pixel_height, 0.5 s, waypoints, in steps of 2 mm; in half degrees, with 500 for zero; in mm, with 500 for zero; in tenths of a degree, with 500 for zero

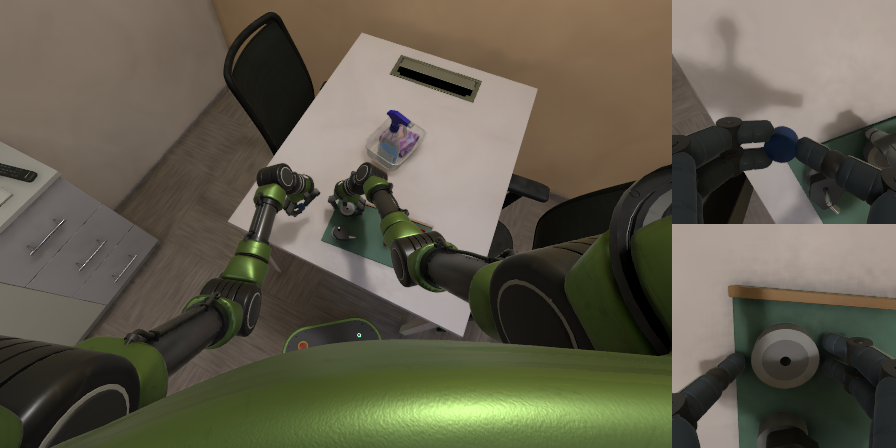R 41 967 490, 3 100 -1, 98 -3 -21, 65, tips 0 -42 145, 12 40 147, -12 40 147. L -114 885 450, -6 100 -4, 81 7 59, 14, tips 0 16 128, 12 -16 130, -12 -15 130. Base. Camera 1743, 0 91 40, 100 0 0

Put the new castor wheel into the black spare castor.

R346207388500500500481t500508500i500493500m500492500 L301207429500500500486t500495498i500507496m500505498
